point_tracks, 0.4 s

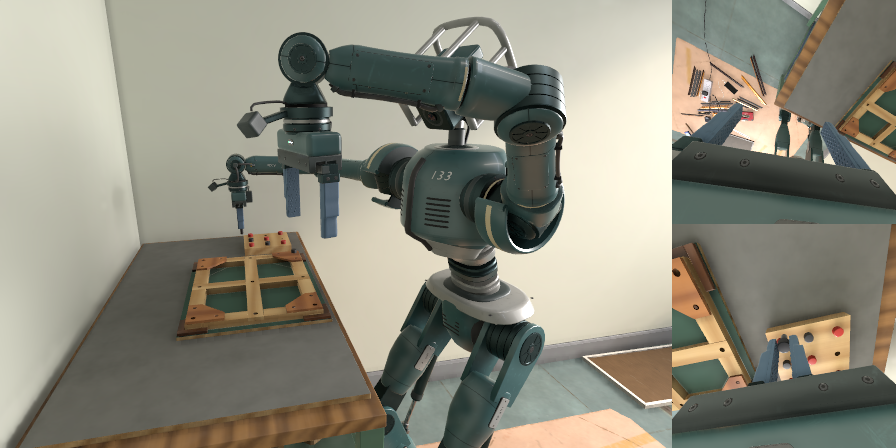R -326 1 1496, 2 96 28, -22 -26 94, 16. L -37 -9 615, 1 96 28, -47 -24 85, 110. Base. Camera 529, -1 -96 -28
0: (237.2, 189.0, 1.463)
1: (240.0, 224.7, 1.479)
2: (239.9, 221.9, 1.513)
10: (306.1, 130.1, 0.581)
11: (291.1, 207.1, 0.670)
12: (329.6, 228.3, 0.559)
base: (0.000, 0.000, 0.000)

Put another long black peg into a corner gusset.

0: (215.4, 196.0, 1.377)
1: (218.6, 233.1, 1.400)
2: (218.8, 231.4, 1.419)
10: (306.1, 130.1, 0.581)
11: (291.1, 207.1, 0.670)
12: (329.6, 228.4, 0.559)
